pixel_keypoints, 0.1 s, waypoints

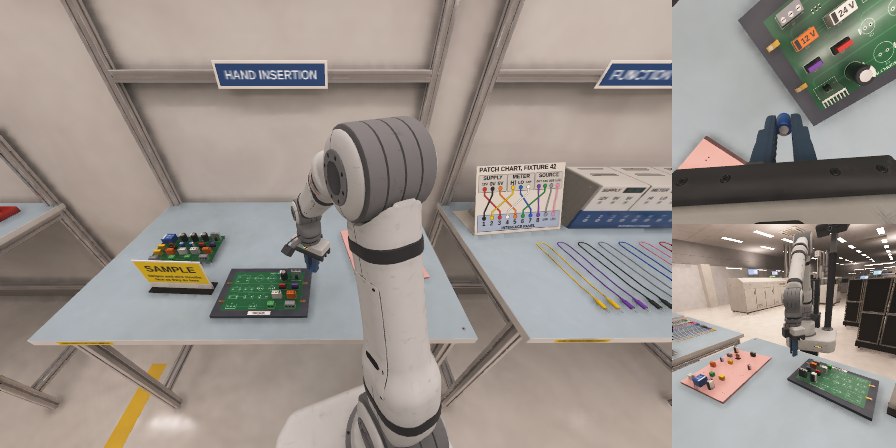R -76 139 728, 0 79 62, -87 -31 39, 14. Base. Head -17 38. Camera 658, 0 -79 -61

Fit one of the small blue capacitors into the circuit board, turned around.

R461521499466565500464559498 B501500499 E501500
